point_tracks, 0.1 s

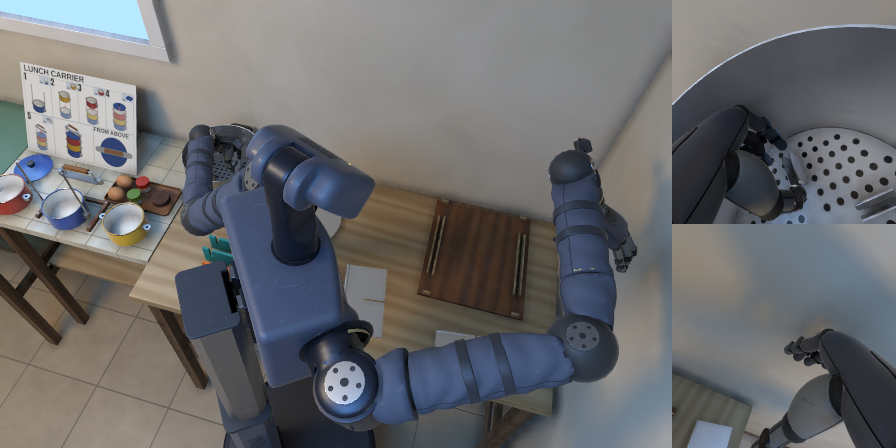R 501 46 1027, -1 60 80, 93 30 -21, 96, tips 15 -12 123, 21 106 124, 4 106 125, -13 107 122, -28 104 102. L -328 -201 1698, 7 64 77, -26 76 -60, 29, tips 15 -16 124, 15 -78 126, 6 -43 73, -10 -41 64, -22 -40 57. Base. Camera 1325, 1 -60 -80
0: (615.8, 208.9, 0.931)
1: (558.7, 237.5, 1.039)
2: (619.4, 255.6, 1.015)
3: (0.015, -0.012, 0.123)
4: (0.021, 0.106, 0.124)
5: (0.004, 0.106, 0.125)
6: (-0.013, 0.107, 0.122)
7: (-0.028, 0.104, 0.102)
10: (225.9, 133.1, 1.606)
11: (231.7, 166.6, 1.683)
12: (237.4, 156.3, 1.713)
13: (0.015, -0.016, 0.124)
14: (0.015, -0.078, 0.126)
15: (0.006, -0.043, 0.073)
16: (-0.010, -0.041, 0.064)
17: (-0.022, -0.040, 0.057)
base: (0.000, 0.000, 0.000)

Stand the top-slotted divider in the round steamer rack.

0: (616.0, 209.2, 0.930)
1: (558.8, 237.7, 1.039)
2: (619.5, 255.8, 1.015)
10: (223.6, 122.5, 1.571)
11: (229.7, 157.2, 1.649)
12: (235.4, 146.9, 1.678)
14: (0.015, -0.077, 0.126)
15: (0.006, -0.044, 0.074)
16: (-0.010, -0.041, 0.065)
17: (-0.022, -0.040, 0.059)
